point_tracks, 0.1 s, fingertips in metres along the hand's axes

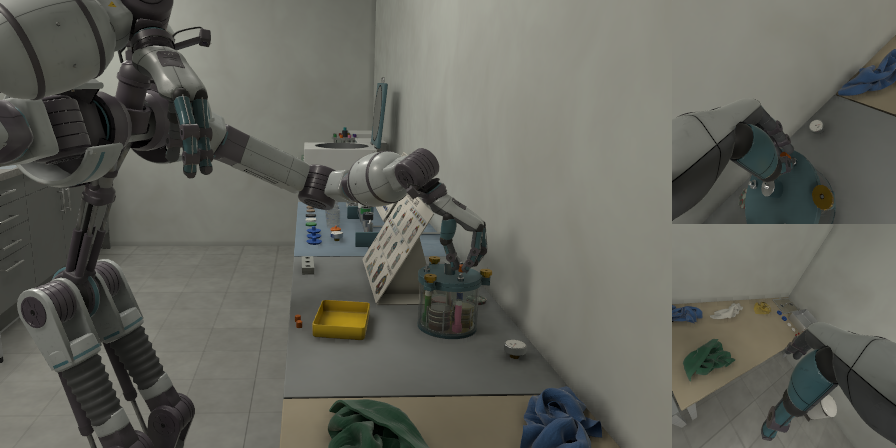R -232 -103 904, -2 97 25, 51 22 -83, 119, tips 21 -14 152, 30 130 154, 6 130 155. L 305 95 1421, 1 97 23, -97 -5 23, 5, tips 21 -44 153, 33 -68 155, 9 -71 155. Base. Camera 1417, 1 -97 -24
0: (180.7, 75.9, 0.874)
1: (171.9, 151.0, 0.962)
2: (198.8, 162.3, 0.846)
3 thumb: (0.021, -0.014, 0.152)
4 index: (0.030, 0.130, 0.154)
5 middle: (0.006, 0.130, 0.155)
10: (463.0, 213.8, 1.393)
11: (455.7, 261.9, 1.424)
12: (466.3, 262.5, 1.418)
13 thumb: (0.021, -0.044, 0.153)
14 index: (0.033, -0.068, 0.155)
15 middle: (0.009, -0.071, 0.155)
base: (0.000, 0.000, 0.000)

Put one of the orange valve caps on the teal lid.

0: (180.7, 75.8, 0.874)
1: (171.9, 150.9, 0.962)
2: (198.7, 162.1, 0.846)
10: (462.3, 215.6, 1.393)
11: (456.1, 263.7, 1.423)
12: (464.6, 264.2, 1.418)
13 thumb: (0.021, -0.050, 0.152)
14 index: (0.032, -0.065, 0.154)
15 middle: (0.009, -0.066, 0.153)
